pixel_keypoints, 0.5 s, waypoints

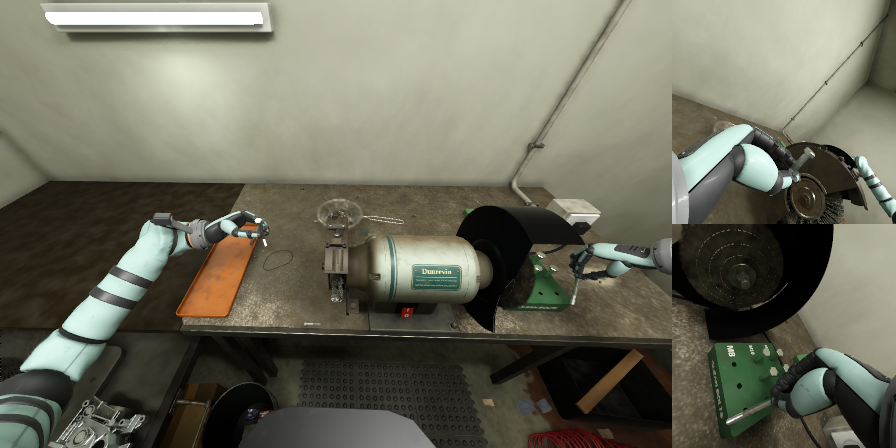R 549 113 499, 1 71 71, -49 -61 62, 0, tips 12 35 103, 17 41 104, 3 50 107. L -159 17 470, 90 31 -32, -44 61 -66, 3, tips 14 -31 104, 19 -47 105, 4 -47 105. Base. Head 2 40. Camera 551, 0 -73 -68

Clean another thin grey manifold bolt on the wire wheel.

R806531457751579491741568487t502510496i500495498m501493497 L382485500421514504426506496t501488496i499508497m500504498 B500500500
